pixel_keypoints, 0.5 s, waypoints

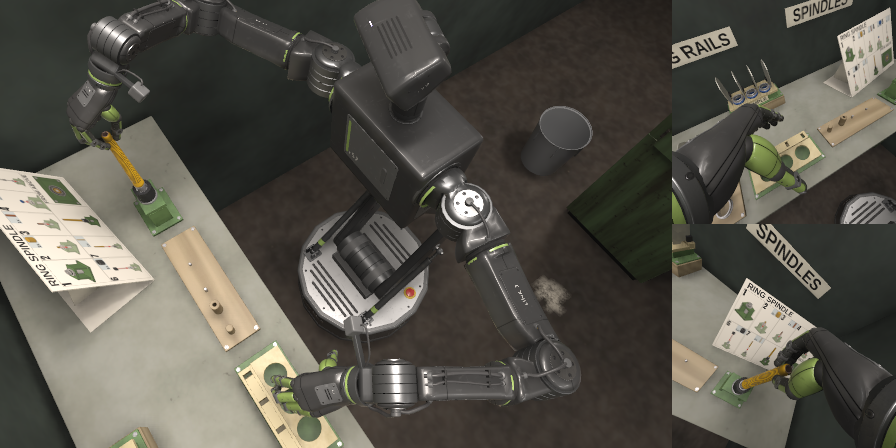R -474 -176 986, -5 42 91, -78 55 -30, 12, tips 15 31 124, 24 56 125, 6 59 125, -10 43 56, -22 42 51. L -57 268 880, -23 0 97, 90 -39 22, 96, tips 15 12 123, 21 -106 124, 4 -106 125, -13 -107 122, -28 -104 102. Base. Camera 2005, 5 -41 -91

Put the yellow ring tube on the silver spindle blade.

R248316503277368501269376504t500507499i500497499m500497499r500500501l501500501 L481746500 B500500500
